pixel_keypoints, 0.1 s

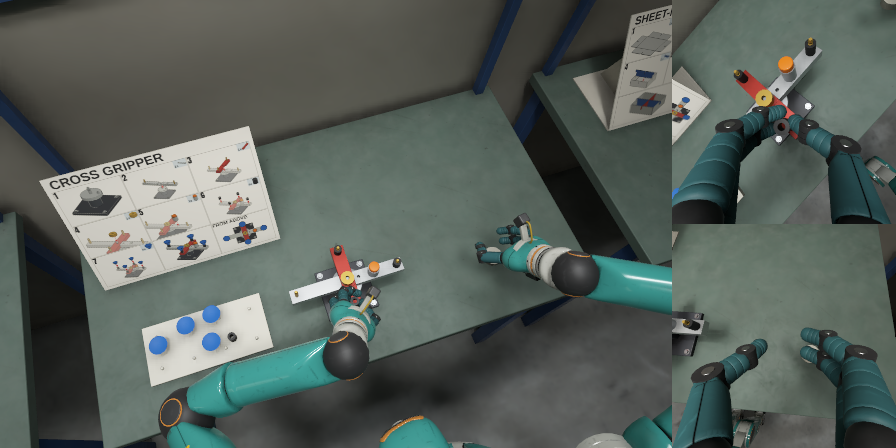R 324 36 1016, -27 -19 94, 91 -38 18, 36, tips 0 -27 146, 12 26 146, -12 26 147. L 42 154 992, 11 -22 97, 82 57 3, 6, tips 0 13 145, 12 -5 146, -12 -15 147. Base. Camera 1108, 1 -41 -91

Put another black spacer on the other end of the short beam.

R691546500642534499667516501t500500500i500500500m500500500 L518649500527616500519609501t500497499i500500500m500504498 B500500500
